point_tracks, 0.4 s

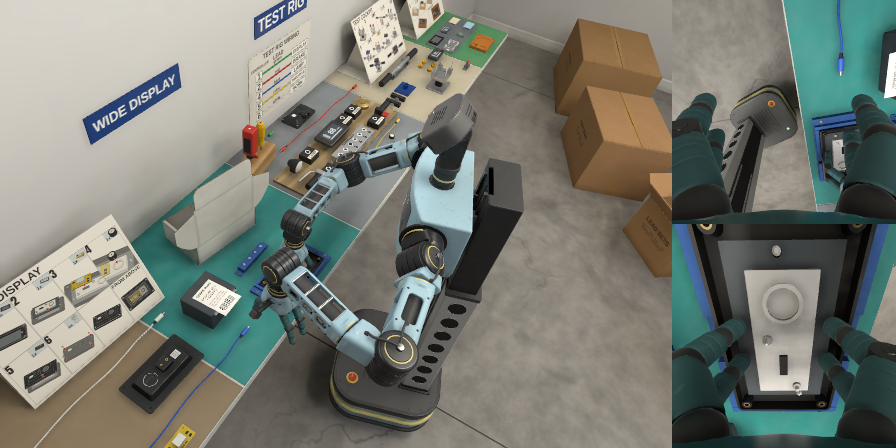R -138 144 1564, -11 66 74, 86 43 -26, 66, tips 19 -40 131, 19 42 131, -19 41 131, -19 -41 131. L -144 239 1249, -11 66 74, -74 -55 38, 112, tips 19 66 131, 19 -66 131, -19 -66 131, -19 66 131. Base. Camera 1299, 11 -66 -74
0: (293.1, 244.7, 1.475)
1: (280.1, 262.4, 1.575)
2: (302.8, 274.8, 1.553)
3: (0.019, -0.040, 0.131)
4: (0.019, 0.042, 0.131)
5: (-0.019, 0.041, 0.131)
6: (-0.019, -0.041, 0.131)
10: (279.1, 291.0, 1.160)
11: (260.1, 301.6, 1.274)
12: (296.4, 334.2, 1.224)
13: (0.019, 0.066, 0.131)
14: (0.019, -0.066, 0.131)
15: (-0.019, -0.066, 0.131)
16: (-0.019, 0.066, 0.131)
base: (0.000, 0.000, 0.000)

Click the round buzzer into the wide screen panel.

0: (294.4, 238.1, 1.461)
1: (284.0, 258.0, 1.559)
2: (301.4, 267.2, 1.542)
3: (0.019, -0.034, 0.130)
4: (0.019, 0.032, 0.130)
5: (-0.019, 0.032, 0.130)
6: (-0.019, -0.032, 0.130)
10: (279.1, 290.9, 1.160)
11: (260.1, 301.6, 1.274)
12: (296.4, 334.2, 1.224)
